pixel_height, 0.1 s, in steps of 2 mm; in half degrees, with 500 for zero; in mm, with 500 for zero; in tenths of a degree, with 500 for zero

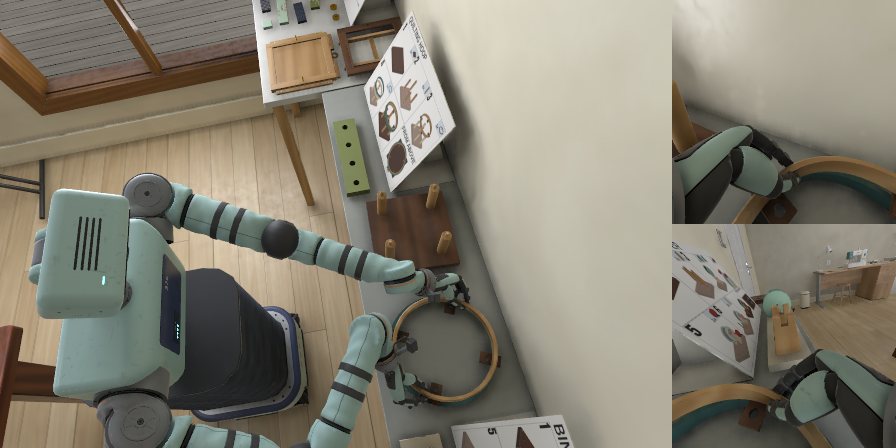R 92 1004 41, 75 65 -13, -30 16 -94, 4, tips 12 29 104, 17 45 104, 3 46 105. L 208 1005 245, 49 65 -58, -66 -16 -74, 0, tips 14 -33 104, 17 -48 105, 5 -37 54. Base. Camera 1874, -9 90 43, 99 10 0

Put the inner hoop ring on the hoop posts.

R425392449501494500496t502516494i500491496m501493497 L461297448499494499501t501486494i500516493m500499498 B500500500
